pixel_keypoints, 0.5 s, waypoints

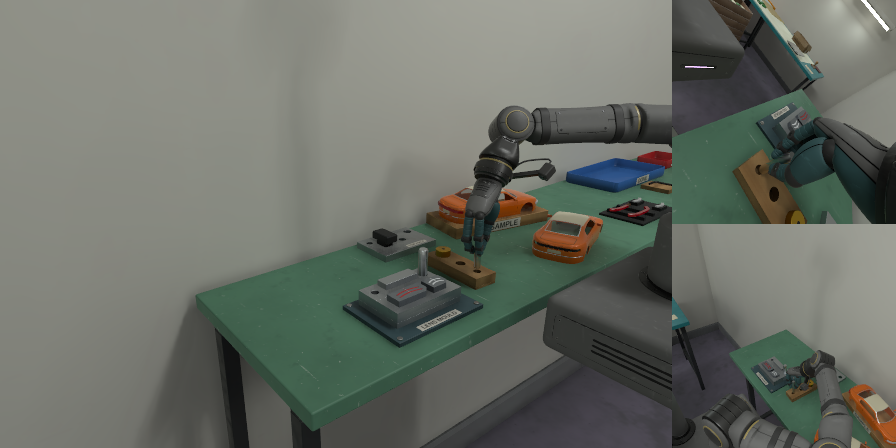R 246 39 865, 2 94 35, -69 27 -68, 5, tips 13 30 104, 20 48 105, 5 49 105. Base. Camera 413, -2 -94 -35

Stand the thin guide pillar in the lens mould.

R648425496644523494638529498t501509497i499494498m499495498 B500500500
